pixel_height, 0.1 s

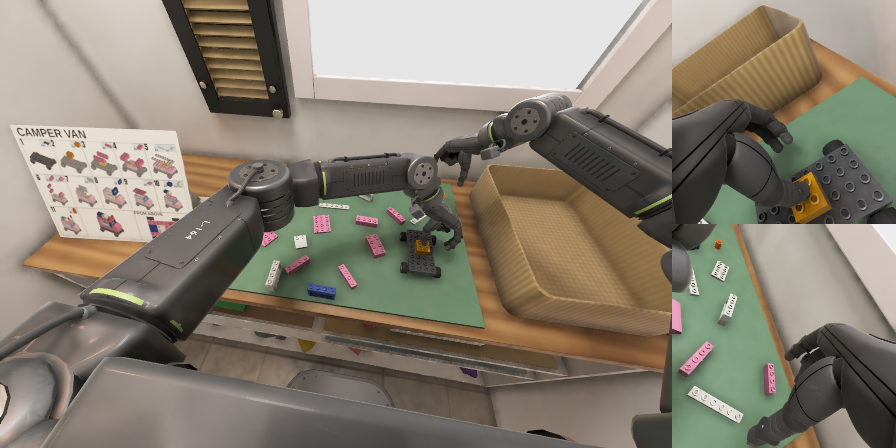R 277 361 451, 0 100 0, -53 0 85, 52, tips 13 -5 105, 13 83 105, 5 37 62, -9 34 56, -18 32 50. L 244 456 302, -3 98 -20, -99 0 15, 40, tips 12 -13 105, 20 -65 105, 5 -65 105, -9 -33 56, -18 -32 50. Base. Head 8 51. Camera 539, 0 78 62, 100 0 0

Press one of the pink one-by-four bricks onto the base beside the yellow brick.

R446172179500500500501t500500500m500500500r500500500l500500500 L436242083t500500500i501500500m499500500r500500500l500500500 B500500500 E499500
